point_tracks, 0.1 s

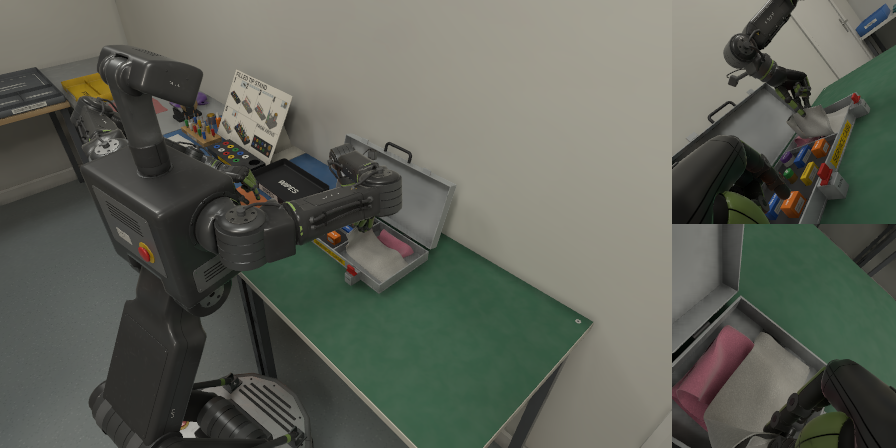R 76 4 1328, -12 66 74, 65 62 -45, 0, tips 13 39 126, 23 50 126, 7 53 127, -10 43 56, -22 41 51. L -270 -81 1424, 51 74 43, -83 28 49, 19, tips 15 -23 124, 15 -70 126, 7 -44 74, -10 -40 66, -21 -39 60. Base. Camera 937, -2 -79 -62
0: (367.4, 195.8, 1.239)
1: (358.2, 222.3, 1.332)
2: (362.7, 226.4, 1.323)
3: (0.013, 0.039, 0.126)
4: (0.023, 0.050, 0.126)
5: (0.007, 0.053, 0.127)
6: (-0.010, 0.043, 0.056)
7: (-0.022, 0.041, 0.051)
10: (227.4, 167.7, 1.372)
11: (246.1, 199.4, 1.433)
12: (254.9, 195.8, 1.414)
13: (0.015, -0.023, 0.124)
14: (0.015, -0.070, 0.126)
15: (0.007, -0.044, 0.074)
16: (-0.010, -0.040, 0.066)
17: (-0.021, -0.039, 0.060)
base: (0.000, 0.000, 0.000)

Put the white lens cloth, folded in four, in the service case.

0: (372.1, 198.9, 1.231)
1: (361.1, 223.9, 1.326)
2: (365.6, 228.3, 1.318)
3: (0.019, 0.075, 0.108)
4: (0.019, 0.033, 0.118)
5: (0.004, 0.034, 0.116)
6: (-0.010, 0.042, 0.056)
7: (-0.021, 0.041, 0.052)
10: (227.4, 167.7, 1.372)
11: (246.1, 199.4, 1.433)
12: (254.8, 195.8, 1.415)
14: (0.015, -0.070, 0.125)
15: (0.007, -0.044, 0.073)
16: (-0.010, -0.041, 0.065)
